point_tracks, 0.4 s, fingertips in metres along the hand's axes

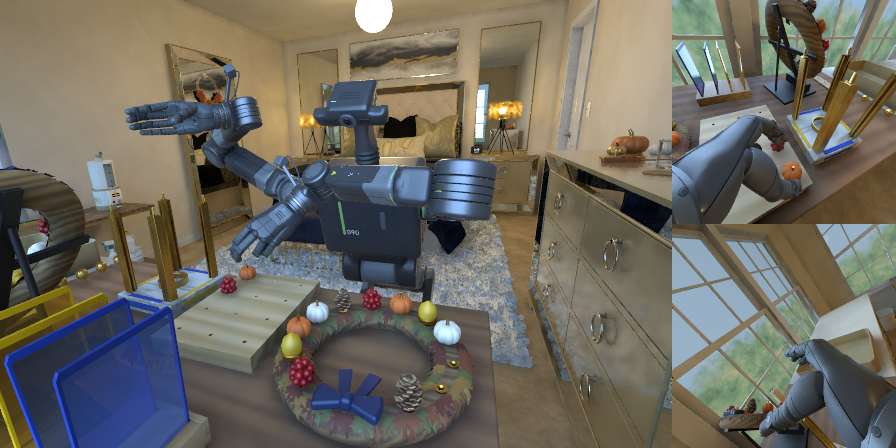R -389 -227 715, -32 44 -84, -95 -19 26, 96, tips 15 -12 123, 21 106 124, 4 106 125, -13 107 122, -28 104 102. L -193 56 750, -52 68 52, 49 -26 83, 60, tips 15 -9 124, 24 -84 126, 7 -84 125, -10 -40 66, -21 -39 59. Base. Camera 357, -4 -96 -27
0: (190.6, 107.5, 0.815)
1: (174.4, 119.4, 0.700)
2: (130.6, 113.4, 0.730)
3 thumb: (0.015, -0.012, 0.123)
4 index: (0.021, 0.106, 0.124)
5 middle: (0.004, 0.106, 0.125)
6 ring: (-0.013, 0.107, 0.122)
7 little: (-0.028, 0.104, 0.102)
10: (271.3, 210.8, 0.688)
11: (260.6, 242.6, 0.784)
12: (235.3, 254.2, 0.717)
13 thumb: (0.015, -0.009, 0.124)
14 index: (0.024, -0.084, 0.126)
15 middle: (0.007, -0.084, 0.125)
16 ring: (-0.010, -0.040, 0.066)
17 little: (-0.021, -0.039, 0.059)
base: (0.000, 0.000, 0.000)

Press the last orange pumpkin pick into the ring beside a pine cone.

0: (190.7, 107.5, 0.815)
1: (174.6, 119.3, 0.699)
2: (130.7, 113.3, 0.730)
10: (266.6, 217.0, 0.701)
11: (256.9, 247.4, 0.797)
12: (231.4, 259.1, 0.731)
14 index: (0.023, -0.084, 0.126)
